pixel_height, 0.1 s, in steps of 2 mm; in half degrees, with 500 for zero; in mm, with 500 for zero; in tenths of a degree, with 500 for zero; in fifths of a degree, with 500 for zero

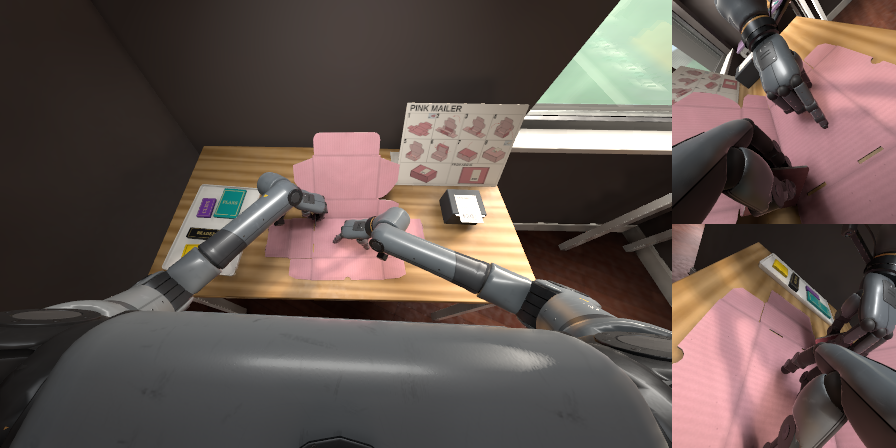R 54 727 326, 0 100 6, -95 -2 31, 69, tips 16 -12 122, 29 103 124, 6 44 75, -13 40 67. L -74 684 404, -6 99 13, -99 -4 -12, 0, tips 16 -39 122, 24 -54 124, 6 -54 123, -13 -53 121. Base. Head 3 61. Camera 1542, 0 88 48, 100 0 0

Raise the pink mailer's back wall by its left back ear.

R352244399499501499484t503508502i498482504m500500500r500500500 L315222421500499497501t505487495i499507497m500501499r500502499 B500500500
